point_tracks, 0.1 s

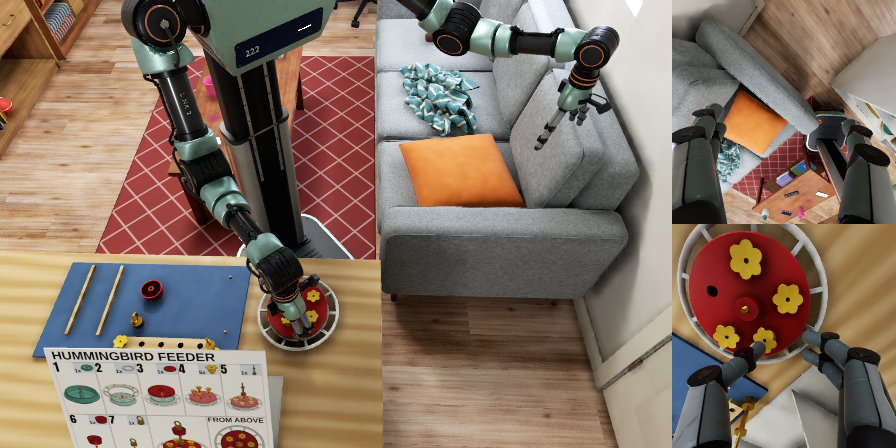R -101 228 1109, 3 59 80, 66 59 -46, 40, tips 0 -29 145, 12 28 146, -12 28 146. L 558 -233 1195, 3 59 80, -79 51 -35, 126, tips 0 75 145, 12 -74 147, -12 -74 147. Base. Camera 1111, -3 -60 -80
0: (285.7, 296.9, 1.013)
1: (283.8, 312.4, 1.123)
2: (299.6, 330.1, 1.095)
3: (0.000, -0.029, 0.145)
4: (0.012, 0.028, 0.146)
5: (-0.012, 0.028, 0.146)
10: (575.8, 91.1, 1.099)
11: (539.1, 143.3, 1.170)
12: (575.6, 117.6, 1.220)
13: (0.000, 0.075, 0.145)
14: (0.012, -0.074, 0.147)
15: (-0.012, -0.074, 0.147)
base: (0.000, 0.000, 0.000)

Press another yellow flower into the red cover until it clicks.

0: (287.8, 300.0, 1.012)
1: (286.0, 315.0, 1.123)
2: (301.5, 333.1, 1.094)
3: (0.000, -0.029, 0.146)
4: (0.012, 0.027, 0.146)
10: (576.0, 91.2, 1.098)
11: (539.3, 143.4, 1.170)
12: (575.8, 117.7, 1.220)
